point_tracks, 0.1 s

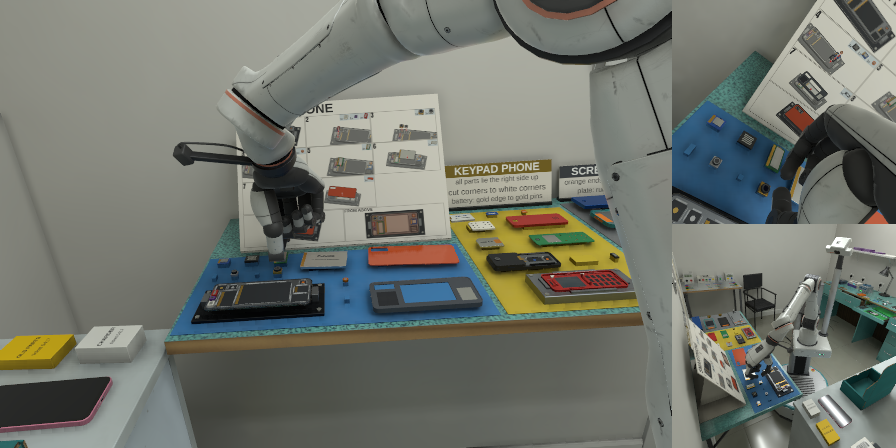R -93 54 752, 7 94 33, 5 -33 94, 2, tips 25 50 155, 26 84 156, 9 62 106, -14 57 94, -30 56 84. Camera 378, -6 -92 -39
0: (273.4, 187.3, 0.713)
1: (280.3, 256.9, 0.742)
2: (282.4, 251.8, 0.763)
3: (0.025, 0.050, 0.155)
4: (0.026, 0.084, 0.156)
5: (0.009, 0.062, 0.106)
6: (-0.014, 0.057, 0.094)
7: (-0.030, 0.056, 0.084)

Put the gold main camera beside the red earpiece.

0: (272.0, 193.7, 0.717)
1: (279.0, 262.7, 0.746)
2: (281.0, 257.5, 0.767)
3: (0.025, 0.050, 0.154)
4: (0.026, 0.084, 0.157)
5: (0.008, 0.062, 0.105)
6: (-0.014, 0.058, 0.093)
